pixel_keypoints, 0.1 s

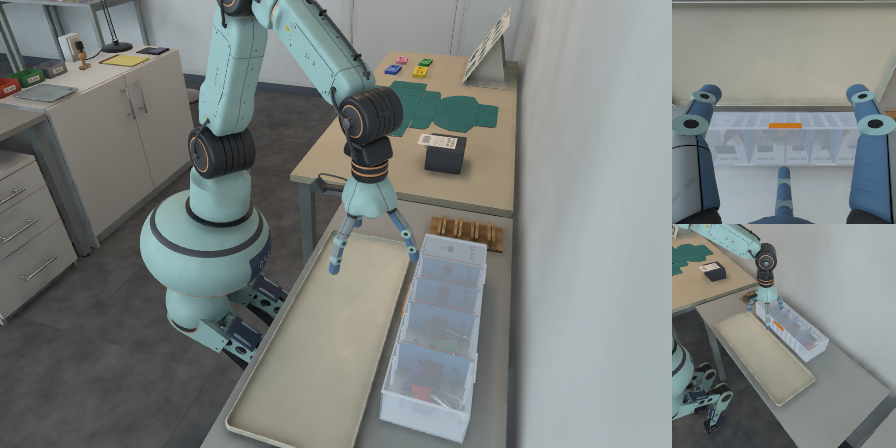R 59 41 841, 3 81 58, 75 -40 53, 142, tips 0 -82 146, 71 41 146, -72 42 146. Base. Camera 714, 0 -81 -59

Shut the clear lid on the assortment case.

R530442495496555498558501495t500500500i500500500m500500500 B500500500
